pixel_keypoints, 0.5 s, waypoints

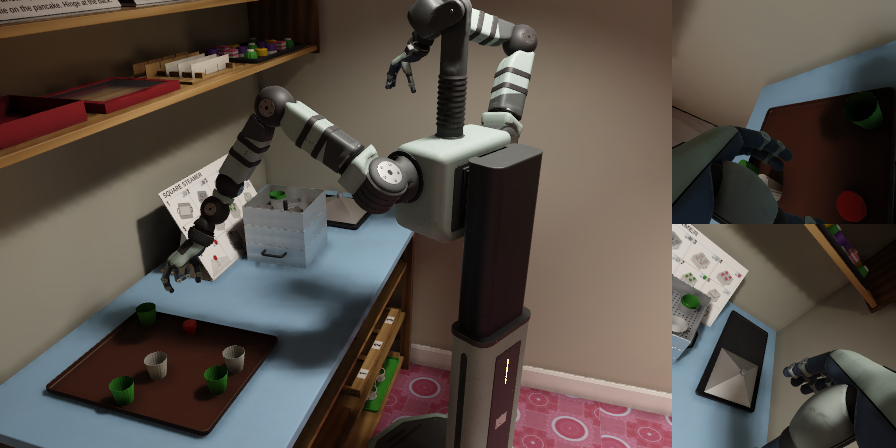R 190 -402 1700, 3 91 41, -66 -29 70, 81, tips 13 -10 103, 18 89 104, 3 90 105, -11 90 102. L -375 146 1427, 2 91 42, 83 -25 50, 57, tips 13 -4 105, 20 -74 105, 6 -74 105, -9 -34 55. Base. Camera 863, -3 -91 -42

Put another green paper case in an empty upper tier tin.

R564233500 L296599393317652410291683382t500500500i500501500m500501500r500500500 B500500500
